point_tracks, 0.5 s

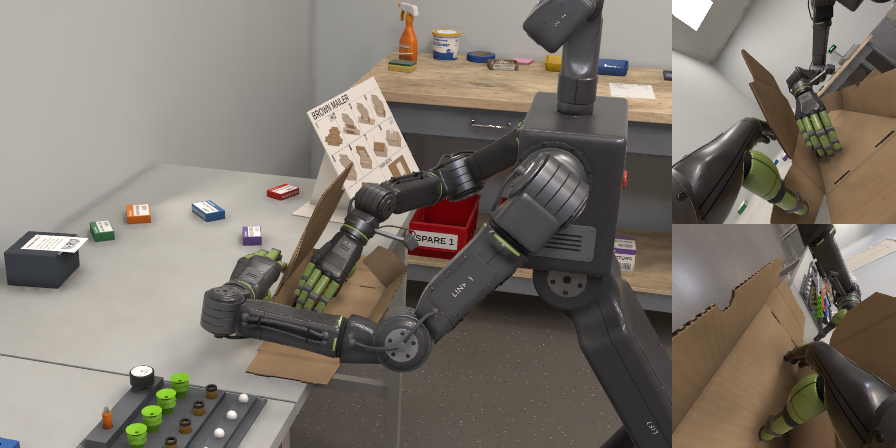R -25 154 1909, -40 81 44, -36 30 -88, 96, tips 15 -13 123, 21 102 125, 4 106 126, -13 107 122, -28 104 102. L -120 127 1786, 6 37 93, -36 87 -33, 96, tips 16 11 123, 20 -100 125, 4 -106 125, -12 -107 122, -28 -105 102. Base. Camera 1704, 1 -93 -36
0: (346.7, 253.1, 1.857)
1: (332.8, 291.3, 1.960)
2: (310.7, 313.3, 1.858)
3: (0.015, -0.013, 0.123)
4: (0.021, 0.102, 0.125)
5: (0.004, 0.106, 0.126)
6: (-0.013, 0.107, 0.122)
7: (-0.028, 0.104, 0.102)
10: (260.8, 270.7, 1.675)
11: (256.9, 321.0, 1.767)
12: (281.1, 264.1, 1.806)
13: (0.016, 0.011, 0.123)
14: (0.020, -0.100, 0.125)
15: (0.004, -0.106, 0.125)
16: (-0.012, -0.107, 0.122)
17: (-0.028, -0.105, 0.102)
base: (0.000, 0.000, 0.000)

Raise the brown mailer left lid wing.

0: (346.3, 259.7, 1.864)
1: (332.8, 297.9, 1.965)
2: (312.3, 319.0, 1.871)
3: (0.023, -0.001, 0.126)
4: (0.023, 0.092, 0.128)
5: (0.004, 0.106, 0.125)
6: (-0.012, 0.107, 0.122)
7: (-0.028, 0.105, 0.102)
10: (249.1, 272.5, 1.670)
11: (269.9, 327.2, 1.750)
12: (278.2, 267.2, 1.796)
13: (0.015, 0.012, 0.123)
14: (0.022, -0.095, 0.126)
16: (-0.012, -0.106, 0.122)
